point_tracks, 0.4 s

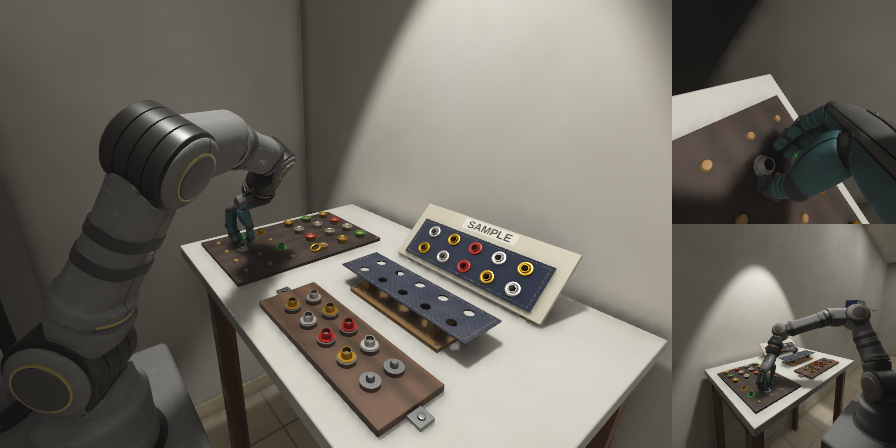R -203 33 803, 0 92 38, -78 -24 58, 29, tips 13 18 105, 18 60 105, 3 60 105. Base. Camera 359, 0 -93 -38
0: (235.3, 184.9, 0.757)
1: (248.5, 241.4, 0.789)
2: (234.1, 235.4, 0.818)
3: (0.013, 0.018, 0.105)
4: (0.018, 0.060, 0.105)
5: (0.003, 0.060, 0.105)
base: (0.000, 0.000, 0.000)

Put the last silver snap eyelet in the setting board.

0: (235.9, 190.7, 0.761)
1: (246.0, 245.4, 0.799)
2: (237.6, 241.7, 0.816)
3: (0.013, 0.029, 0.105)
4: (0.018, 0.048, 0.106)
5: (0.003, 0.050, 0.105)
